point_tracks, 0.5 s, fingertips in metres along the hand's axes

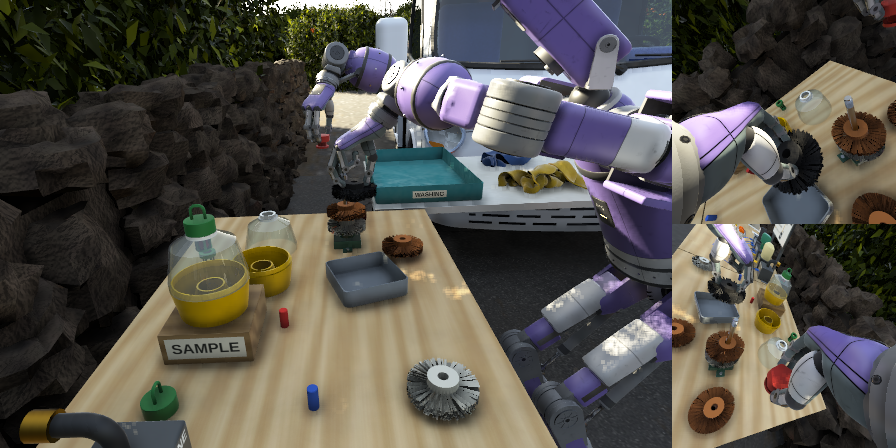R -39 -243 1137, 5 92 38, -56 34 -76, 37, tips 14 19 124, 23 71 126, 5 71 125, -10 43 56. L 39 -96 896, 4 92 39, 100 -2 -7, 35, tips 16 -21 124, 23 -72 125, 5 -70 125, -10 -43 56. Base. Camera 466, -5 -92 -38
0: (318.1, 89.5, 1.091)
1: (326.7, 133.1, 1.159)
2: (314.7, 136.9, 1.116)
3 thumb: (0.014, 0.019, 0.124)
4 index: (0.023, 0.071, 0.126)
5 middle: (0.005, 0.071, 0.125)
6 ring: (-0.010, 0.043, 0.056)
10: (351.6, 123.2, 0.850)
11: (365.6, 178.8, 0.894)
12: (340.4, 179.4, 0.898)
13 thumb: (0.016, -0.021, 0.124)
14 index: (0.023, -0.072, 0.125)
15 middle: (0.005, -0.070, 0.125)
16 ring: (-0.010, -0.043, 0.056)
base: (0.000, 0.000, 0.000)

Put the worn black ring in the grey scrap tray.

0: (318.1, 89.3, 1.091)
1: (325.2, 133.4, 1.153)
2: (316.3, 136.1, 1.121)
3 thumb: (0.018, 0.062, 0.107)
4 index: (0.020, 0.047, 0.118)
5 middle: (0.005, 0.049, 0.116)
10: (359.9, 171.6, 0.806)
11: (371.0, 227.5, 0.852)
12: (351.6, 228.3, 0.852)
13 thumb: (0.019, -0.057, 0.111)
14 index: (0.021, -0.052, 0.119)
15 middle: (0.005, -0.053, 0.118)
16 ring: (-0.010, -0.043, 0.055)
